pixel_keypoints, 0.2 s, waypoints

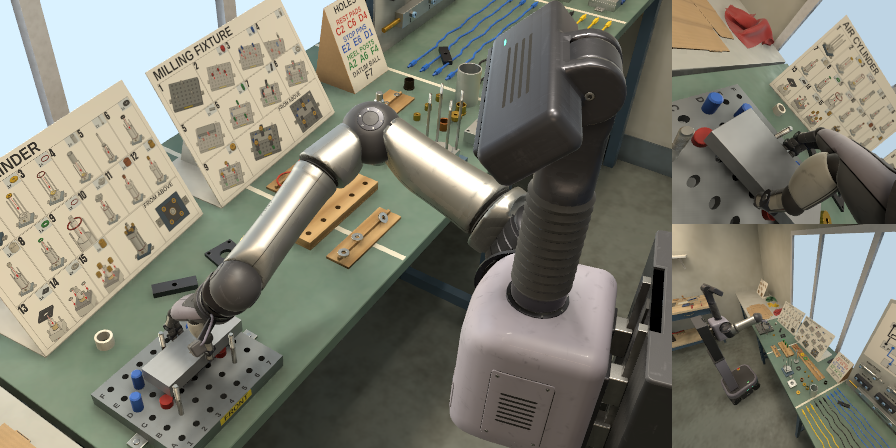R -221 188 1195, 0 76 65, -81 -37 45, 52, tips 12 7 105, 20 71 105, 5 71 105, -8 36 47. Base. Camera 1819, -1 -76 -65

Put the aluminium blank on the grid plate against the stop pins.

R348601502371694505345671499t502535492i498481497m500483496r500500500 B500500500
